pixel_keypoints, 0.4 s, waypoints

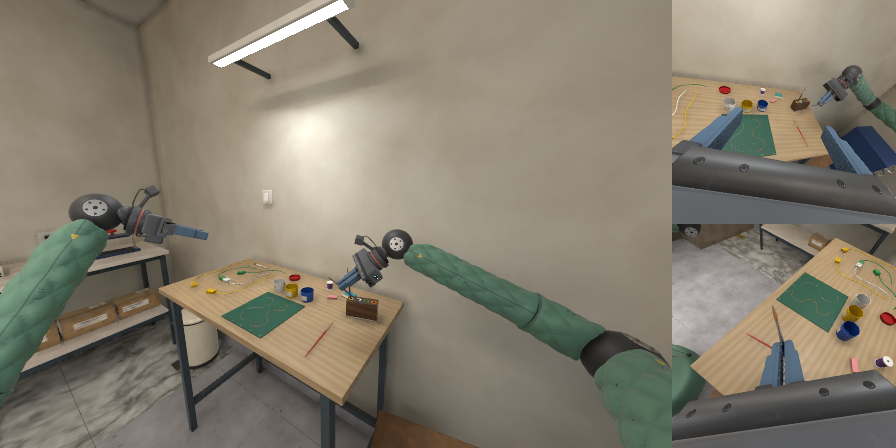R 19 188 691, -77 62 18, -18 -48 86, 4. L -384 28 633, 77 26 58, 59 3 -81, 110. Camera 492, 0 -98 -19

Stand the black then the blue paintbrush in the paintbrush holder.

R557554538521569559520565548 L311497500367516500362511500
